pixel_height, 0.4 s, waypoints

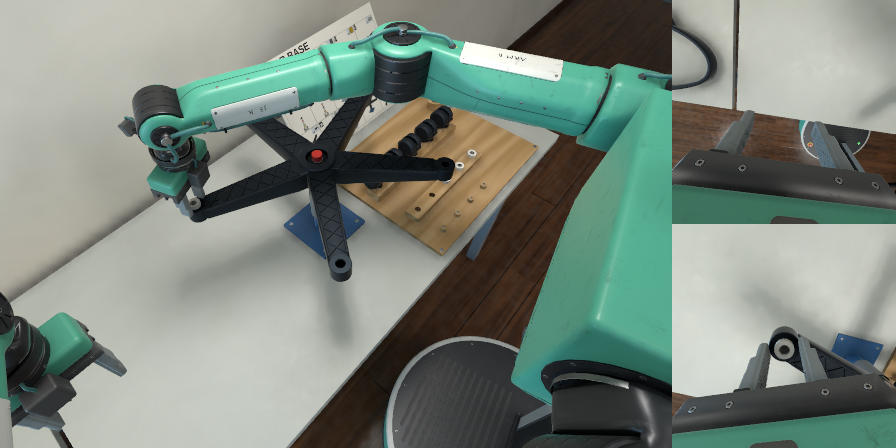R -291 588 472, -12 99 5, 31 -1 95, 36. L -322 506 113, 0 100 1, 69 -1 73, 72. Base. Camera 843, -3 82 57, 100 3 0

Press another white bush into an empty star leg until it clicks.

R191198261501500500500 L085390338 B500500500
